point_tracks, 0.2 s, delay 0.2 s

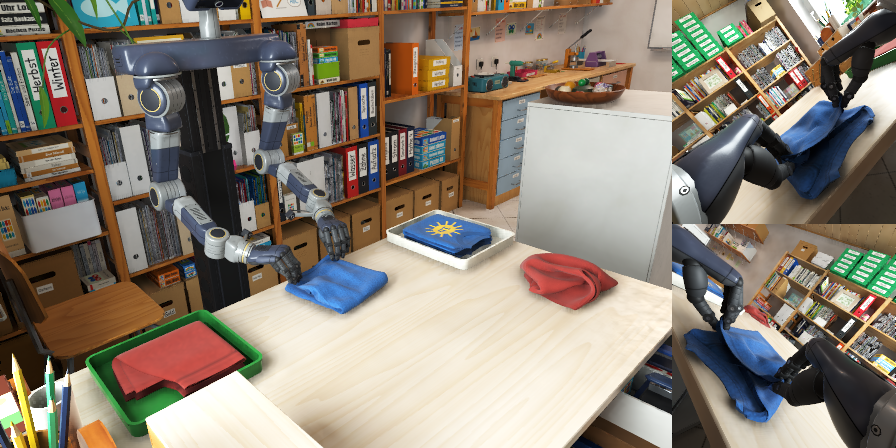R -108 145 1412, 62 76 17, 75 -53 -40, 0, tips 17 38 125, 22 50 126, 6 48 125, -13 48 121, -28 49 109. L -8 95 1519, 22 95 -23, -21 27 94, 0, tips 14 -34 123, 20 -49 125, 4 -47 125, -13 -47 122, -28 -49 109. Base. Camera 717, -5 -92 -38
0: (267.3, 242.6, 1.391)
1: (293.0, 277.5, 1.416)
2: (298.3, 273.9, 1.408)
3: (0.017, 0.038, 0.125)
4: (0.022, 0.050, 0.126)
5: (0.006, 0.048, 0.125)
6: (-0.013, 0.048, 0.121)
7: (-0.028, 0.049, 0.109)
10: (323.8, 216.7, 1.546)
11: (331.7, 256.0, 1.528)
12: (333.1, 254.5, 1.510)
13: (0.014, -0.034, 0.123)
14: (0.020, -0.049, 0.125)
15: (0.004, -0.047, 0.125)
16: (-0.013, -0.047, 0.122)
17: (-0.028, -0.049, 0.109)
base: (0.000, 0.000, 0.000)

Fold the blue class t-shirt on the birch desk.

0: (271.4, 238.6, 1.375)
1: (296.2, 274.5, 1.401)
2: (301.7, 271.1, 1.393)
3: (0.020, 0.073, 0.108)
4: (0.019, 0.030, 0.116)
5: (0.005, 0.039, 0.120)
6: (-0.013, 0.047, 0.121)
10: (327.1, 213.6, 1.527)
11: (335.0, 253.4, 1.513)
12: (336.4, 252.2, 1.494)
13: (0.016, -0.047, 0.119)
14: (0.019, -0.038, 0.121)
15: (0.005, -0.043, 0.123)
